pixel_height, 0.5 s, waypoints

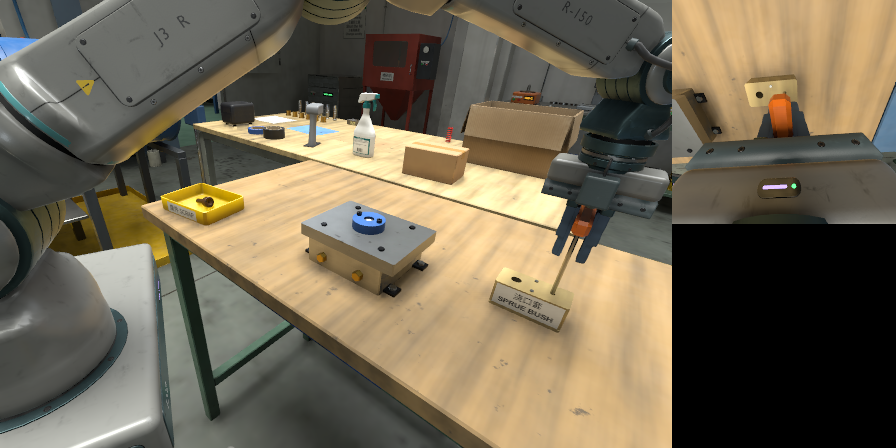R 333 221 381, 0 100 0, 76 0 -65, 17. Base. Camera 342, 2 46 89, 100 -4 0

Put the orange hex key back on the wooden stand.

R565260101500500500483 B500500500
